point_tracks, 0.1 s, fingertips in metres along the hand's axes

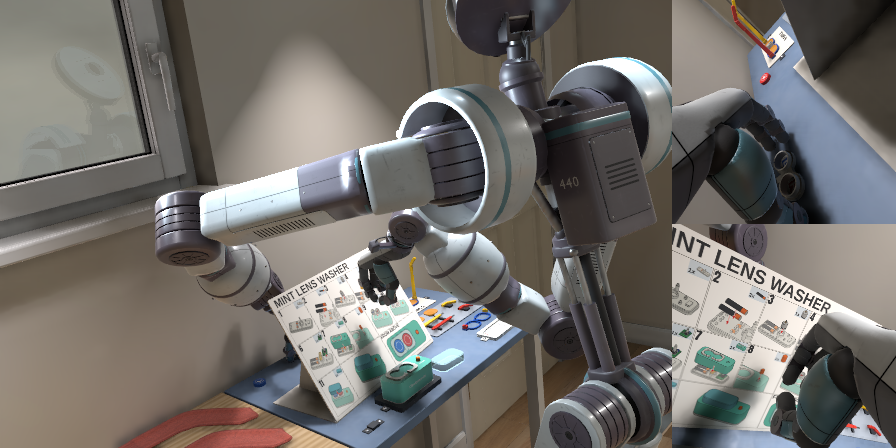R 103 183 1456, 11 96 27, -52 -17 84, 2, tips 24 42 133, 27 75 135, 9 54 93. L -85 334 1690, 0 92 40, -67 30 -68, 84, tips 20 -5 153, 34 -110 155, 9 -110 154. Base. Camera 740, -14 -96 -24
0: (374.3, 253.1, 1.423)
1: (382.2, 303.0, 1.446)
2: (376.6, 300.4, 1.465)
3 thumb: (0.024, 0.042, 0.133)
4 index: (0.027, 0.075, 0.135)
5 middle: (0.009, 0.054, 0.093)
10: (302.3, 308.2, 1.642)
11: (289.6, 355.0, 1.654)
12: (316.6, 338.3, 1.726)
13 thumb: (0.020, -0.005, 0.153)
14 index: (0.034, -0.110, 0.155)
15 middle: (0.009, -0.110, 0.154)
base: (0.000, 0.000, 0.000)

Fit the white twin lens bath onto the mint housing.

0: (374.1, 252.8, 1.424)
1: (382.0, 302.8, 1.447)
2: (376.3, 300.1, 1.466)
4 index: (0.026, 0.075, 0.136)
10: (302.4, 308.5, 1.643)
11: (290.7, 354.8, 1.657)
12: (315.7, 339.2, 1.723)
13 thumb: (0.022, -0.010, 0.153)
14 index: (0.034, -0.105, 0.155)
15 middle: (0.009, -0.105, 0.154)
